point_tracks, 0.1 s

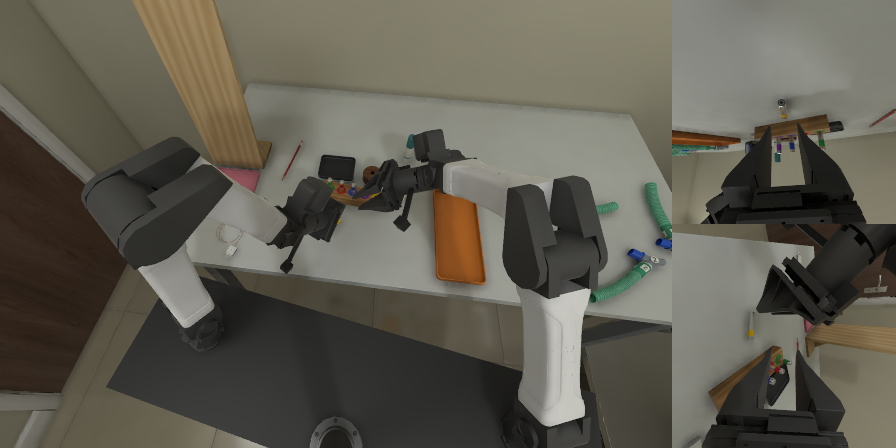R 57 -53 726, -81 11 58, -48 -70 -52, 32. L -25 9 782, 39 -16 91, -83 -47 28, 34. Camera 730, 0 -51 -86
0: (405.8, 192.5, 0.656)
1: (363.4, 208.9, 0.740)
2: (354.1, 193.0, 0.713)
10: (302.7, 235.3, 0.674)
11: (317.0, 221.5, 0.790)
12: (334.1, 231.4, 0.775)

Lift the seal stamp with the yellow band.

0: (405.8, 192.6, 0.656)
1: (363.4, 208.9, 0.740)
2: (354.1, 193.1, 0.713)
10: (303.2, 236.1, 0.677)
11: (317.3, 222.4, 0.793)
12: (334.3, 232.3, 0.778)
